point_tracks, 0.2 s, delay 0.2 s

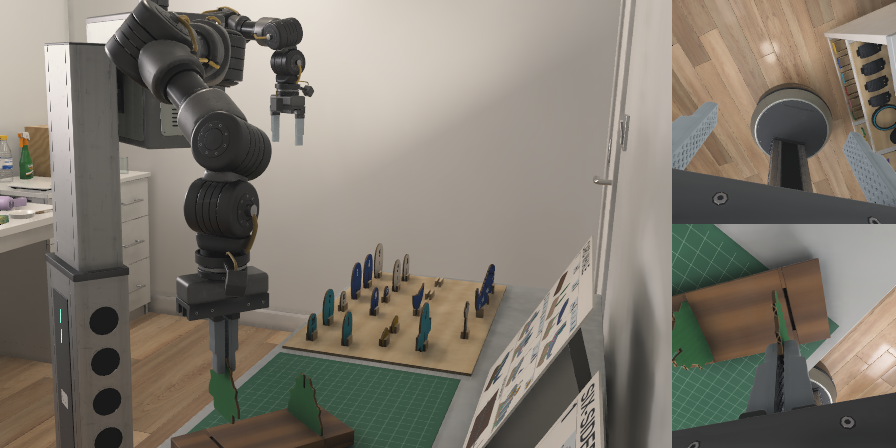R -148 182 980, -2 98 21, -84 9 -53, 3. L -136 -235 2061, -3 98 20, 59 18 -79, 110. Base. Camera 515, 3 -98 -20
0: (221.9, 273.6, 0.956)
1: (231.1, 359.5, 0.987)
2: (214.7, 363.0, 0.974)
10: (286.5, 94.4, 2.037)
11: (298.8, 140.3, 2.009)
12: (273.7, 136.3, 2.112)
base: (0.000, 0.000, 0.000)

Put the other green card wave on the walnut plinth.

0: (218.3, 297.8, 0.952)
1: (226.3, 383.7, 0.982)
2: (212.0, 387.0, 0.971)
10: (286.6, 94.2, 2.037)
11: (298.9, 140.2, 2.009)
12: (273.9, 136.1, 2.112)
